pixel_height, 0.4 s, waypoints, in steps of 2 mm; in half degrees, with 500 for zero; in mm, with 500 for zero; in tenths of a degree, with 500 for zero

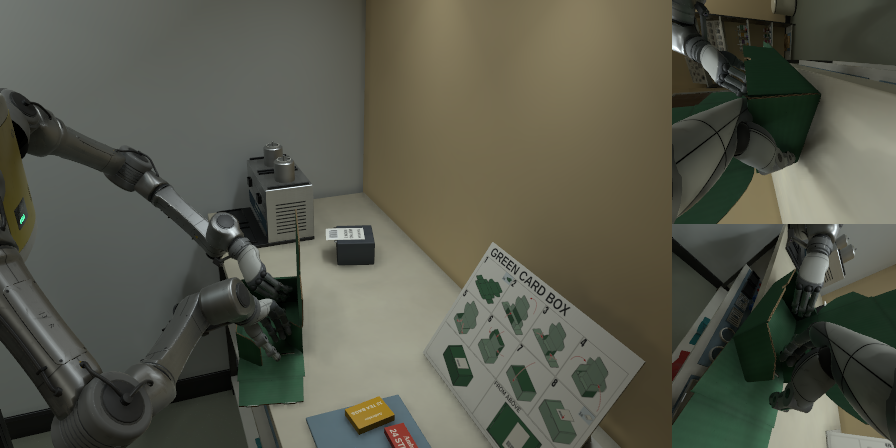R -139 786 1011, 42 91 0, 1 -1 100, 52, tips 13 17 134, 24 85 135, 7 85 135, -11 87 132. L -145 802 1249, 77 63 10, -12 0 99, 6, tips 17 -40 134, 25 -61 134, 6 -64 135, -12 -66 132. Base. Camera 1651, 0 43 90, 100 1 0

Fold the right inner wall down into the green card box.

R266364434501510505500t500500500i501500500m500501501r500500499 L282294421501501495494t502490498i498507497m500499500r500500500 B500500500
